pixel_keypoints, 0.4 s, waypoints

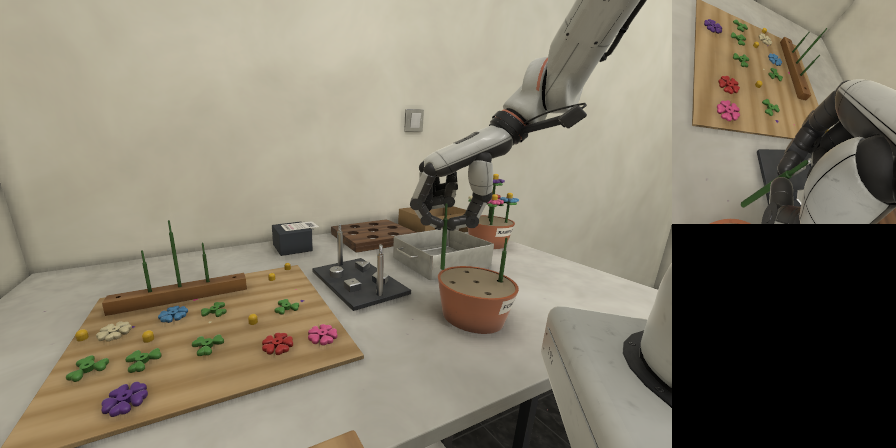R 198 10 573, -7 95 30, -98 -11 13, 0, tips 26 53 154, 26 78 157, 9 63 91, -15 60 82, -31 58 74. Base. Camera 365, -1 -96 -27

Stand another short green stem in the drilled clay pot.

R671412454662515453650513453t501504498i501496498m500500501r500500500l501500500 B500500500
